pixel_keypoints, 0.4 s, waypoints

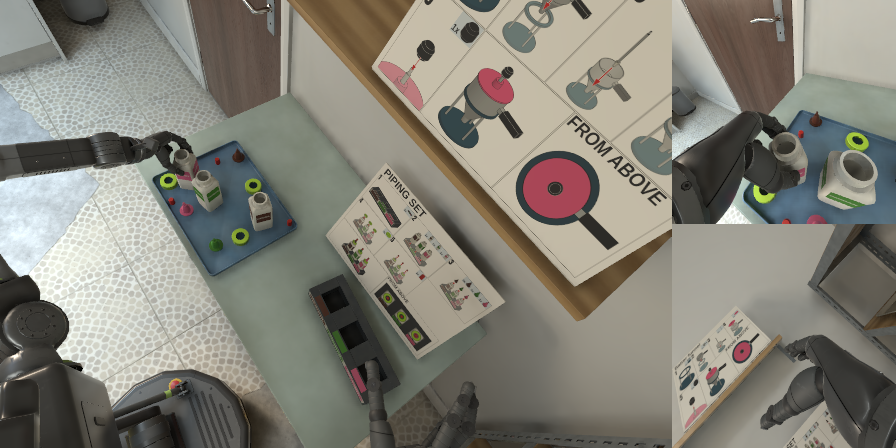R 102 194 496, 22 -91 35, 96 15 -22, 96, tips 15 -12 123, 21 106 124, 4 106 125, -13 107 122, -28 104 102. L -417 -170 1099, 38 45 81, -9 89 -45, 49, tips 15 -14 124, 24 -78 126, 6 -79 126, -10 -40 63, -21 -40 57. Base. Camera 1067, 13 -44 -89

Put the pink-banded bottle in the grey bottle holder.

R566880500535717500630750500 L331339479360395483365371478t501488499i500507499m500507498r500500496l500500497 B500500500
